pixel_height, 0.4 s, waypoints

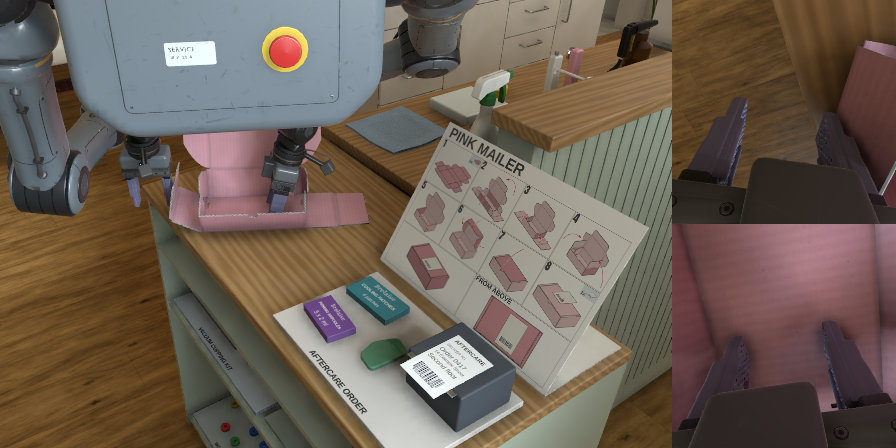R -129 784 1216, -27 96 -2, -9 0 100, 60. L -385 754 1203, -2 99 11, 100 1 8, 58. Base. Camera 801, 0 56 83, 100 -1 0

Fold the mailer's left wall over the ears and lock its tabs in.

R272210011500500501500 L168186072511500501501 B500500500
